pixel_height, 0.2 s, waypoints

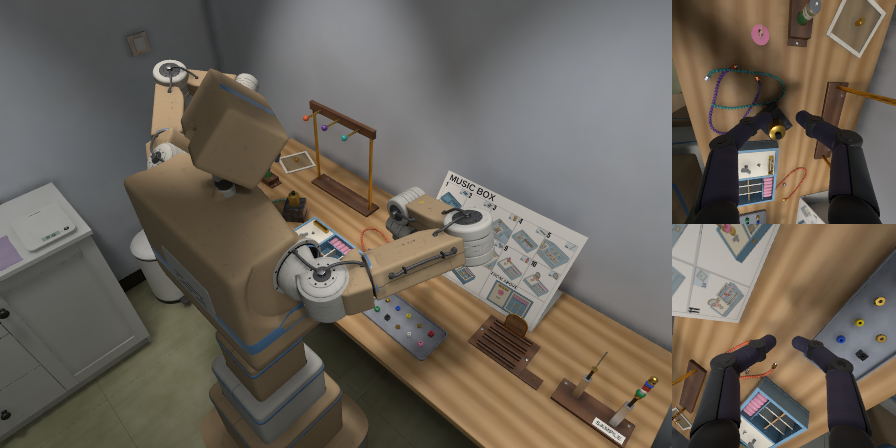R 180 958 828, 18 95 26, -26 30 -92, 18, tips 0 -17 146, 0 17 146. L -251 868 1234, 10 97 20, 63 -22 74, 27, tips 0 22 146, 0 -22 146. Base. Camera 1069, -3 69 73, 100 4 0

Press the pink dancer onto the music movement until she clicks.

R410266111500500500501t500499500i500501500 L271162202500500500501t500500500i500500500 B512455499
